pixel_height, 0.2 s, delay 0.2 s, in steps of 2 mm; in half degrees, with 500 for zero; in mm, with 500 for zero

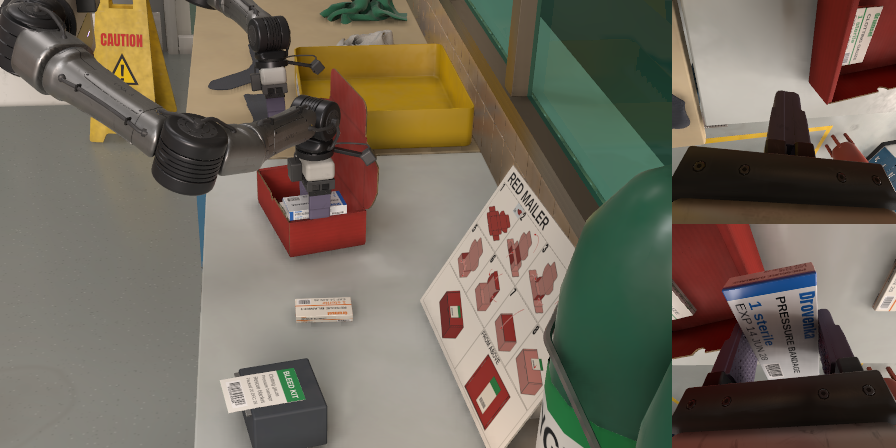R -33 902 1641, 0 100 0, 26 0 -97, 57. L -121 878 1991, 9 95 -29, 11 -30 -95, 0. Camera 1827, 0 50 87, 100 -1 0

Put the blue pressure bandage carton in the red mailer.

R316193447501494500499 L276114474500500500501
